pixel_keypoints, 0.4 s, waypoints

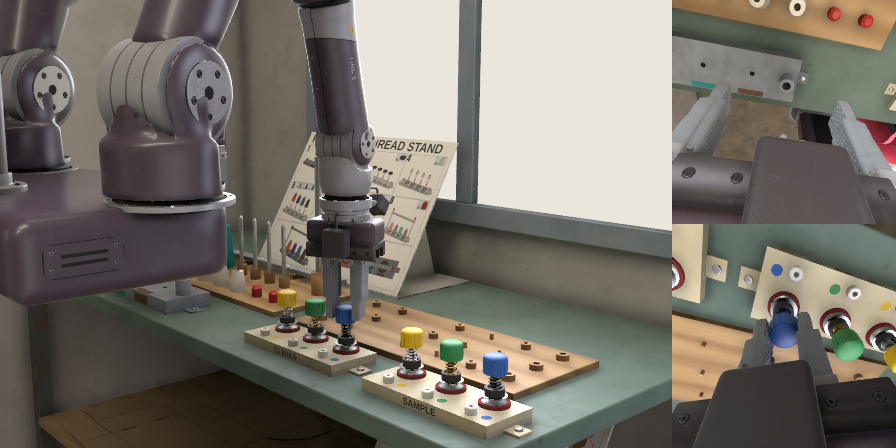R 13 114 1159, 0 99 17, -93 -6 36, 26. L -231 -52 1458, 0 99 17, 64 13 -75, 94. Base. Camera 385, -1 -99 -17

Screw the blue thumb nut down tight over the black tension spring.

R509496501531626509487627492 L362347500382458500347448500 B500500500
